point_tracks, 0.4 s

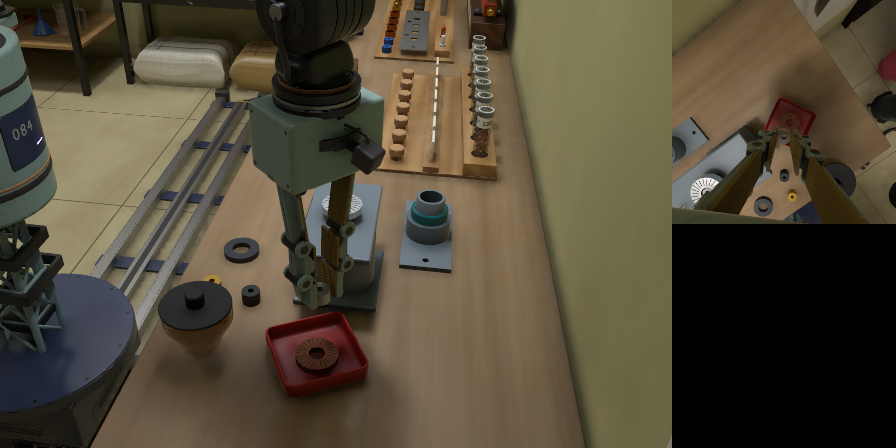R -20 70 802, 0 82 57, -80 34 -50, 25. Camera 637, 1 -82 -57
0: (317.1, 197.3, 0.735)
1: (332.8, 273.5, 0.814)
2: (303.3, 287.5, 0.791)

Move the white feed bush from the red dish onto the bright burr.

0: (330.3, 116.4, 0.750)
1: (339.7, 199.2, 0.829)
2: (318.8, 209.3, 0.809)
